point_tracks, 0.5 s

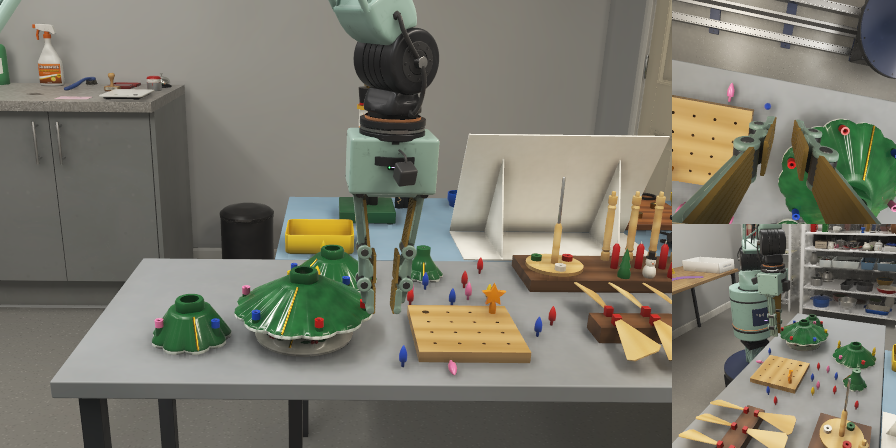R 70 104 1006, -3 95 31, -100 -1 -6, 25. Base. Camera 513, 1 -95 -30
0: (386.5, 216.0, 0.969)
1: (397.5, 293.8, 1.007)
2: (367.1, 293.6, 1.004)
base: (0.000, 0.000, 0.000)

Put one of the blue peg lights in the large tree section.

0: (408.8, 232.3, 0.953)
1: (420.7, 311.2, 0.989)
2: (389.5, 310.7, 0.989)
